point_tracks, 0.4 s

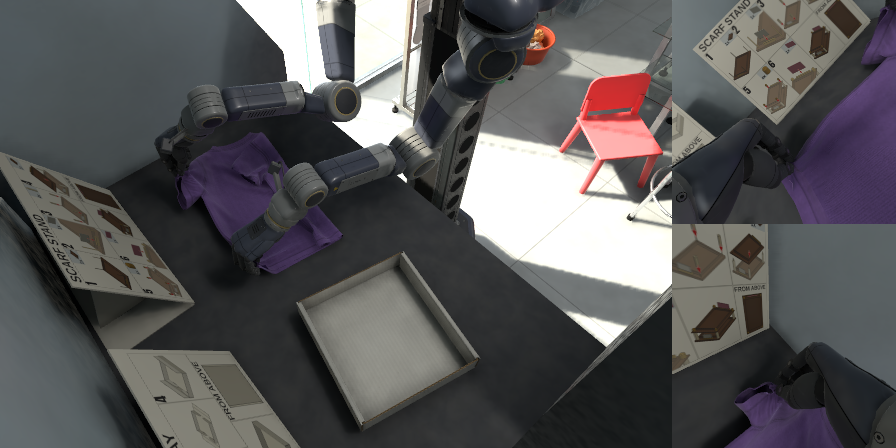R -366 -124 1178, -2 67 74, -88 -36 30, 0, tips 14 43 124, 21 53 126, 2 49 126, -13 47 122, -28 49 109. L -181 77 1094, -6 62 78, 91 -28 29, 0, tips 15 -40 124, 21 -51 126, 6 -50 125, -13 -47 122, -27 -49 109. Base. Camera 1738, -4 -58 -82
0: (166.2, 128.2, 1.089)
1: (181.2, 171.2, 1.175)
2: (174.4, 168.4, 1.181)
3: (0.014, 0.043, 0.124)
4: (0.021, 0.053, 0.126)
5: (0.002, 0.049, 0.126)
6: (-0.013, 0.047, 0.122)
7: (-0.028, 0.049, 0.109)
10: (247.4, 224.4, 1.000)
11: (255.8, 257.3, 1.096)
12: (246.9, 260.1, 1.091)
13: (0.015, -0.040, 0.124)
14: (0.021, -0.051, 0.126)
15: (0.006, -0.050, 0.125)
16: (-0.013, -0.047, 0.122)
17: (-0.027, -0.049, 0.109)
base: (0.000, 0.000, 0.000)

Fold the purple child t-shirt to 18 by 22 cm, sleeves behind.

0: (170.4, 120.5, 1.082)
1: (184.3, 165.0, 1.167)
2: (177.4, 162.2, 1.173)
3: (0.020, 0.079, 0.103)
4: (0.019, 0.032, 0.115)
5: (0.005, 0.039, 0.120)
7: (-0.028, 0.050, 0.109)
10: (251.7, 220.4, 0.997)
11: (257.8, 254.3, 1.093)
12: (248.9, 256.9, 1.087)
13: (0.020, -0.075, 0.105)
14: (0.019, -0.030, 0.115)
15: (0.005, -0.041, 0.120)
17: (-0.027, -0.050, 0.109)
